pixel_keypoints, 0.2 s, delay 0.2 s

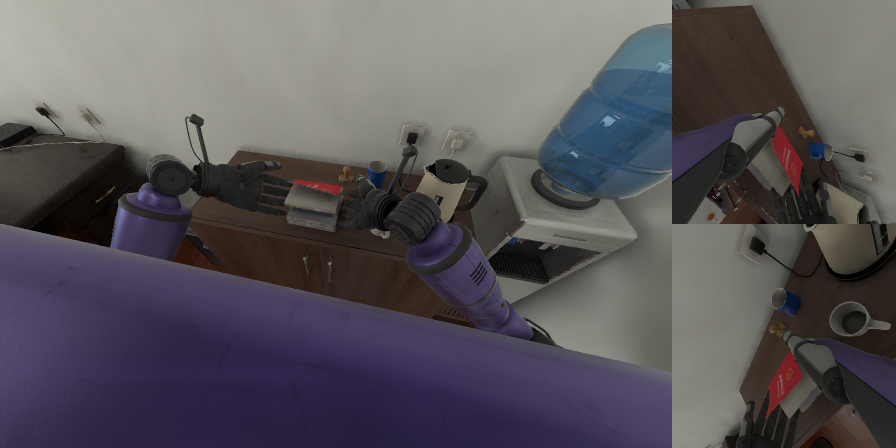R -44 -125 704, -88 -34 33, 33 8 94, 54, tips 98 182 130, 47 255 166, 8 269 179, -31 254 170, -69 215 149. L -118 -134 719, 99 4 14, 14 1 -99, 52, tips 97 -182 130, 47 -251 169, 8 -269 178, -31 -253 170, -70 -215 149. Camera 682, 0 -60 -80

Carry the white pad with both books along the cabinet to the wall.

R513457511475433497484443511t500500500i500500500m500500499r500500500 L429436502467434488468441503t500500500i500500500m500500500r500500501l500500500
